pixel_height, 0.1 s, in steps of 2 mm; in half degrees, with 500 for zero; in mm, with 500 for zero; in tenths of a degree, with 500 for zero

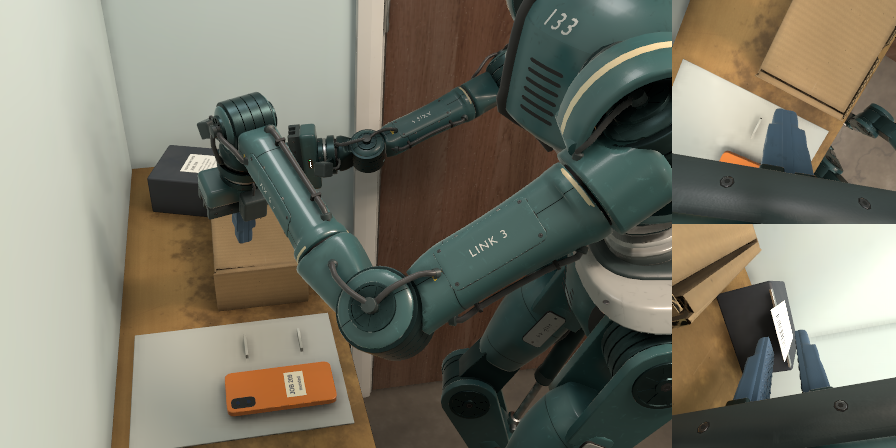R -151 725 1179, -99 10 -2, -11 -99 2, 22. L -130 647 867, -10 97 24, 91 -1 42, 0. Base. Camera 1571, 0 59 81, 100 0 0

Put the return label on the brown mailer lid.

R240166418501500506500 L243231462500500500501 B500500500
